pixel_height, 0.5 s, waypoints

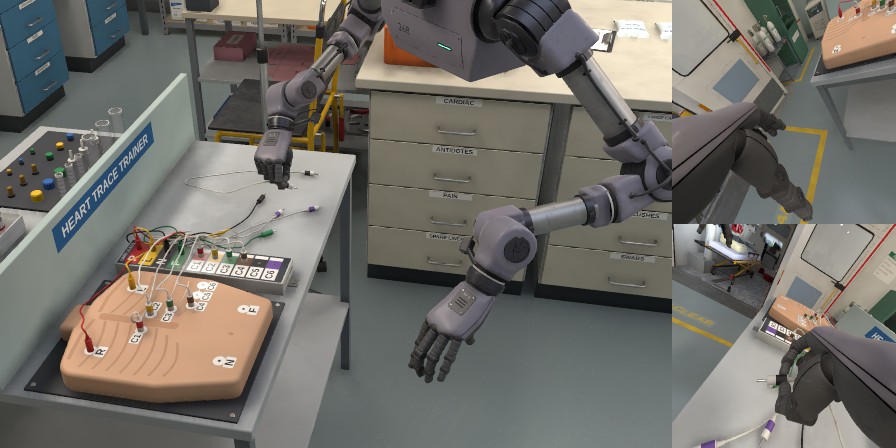R -134 942 1555, 9 98 -19, -33 -15 -93, 0, tips 14 35 108, 22 55 109, 5 45 63, -12 43 56, -28 40 51. L 178 904 948, 0 100 0, 83 0 56, 96, tips 15 12 123, 26 -105 124, 5 -106 125, -16 -106 122, -40 -102 103. Base. Camera 1044, 0 56 83, 100 1 0

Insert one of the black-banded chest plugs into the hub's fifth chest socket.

R265207112493474544501t503509495i499492495m500500500r500499501l500500500 L443351140500500500500 B500500500
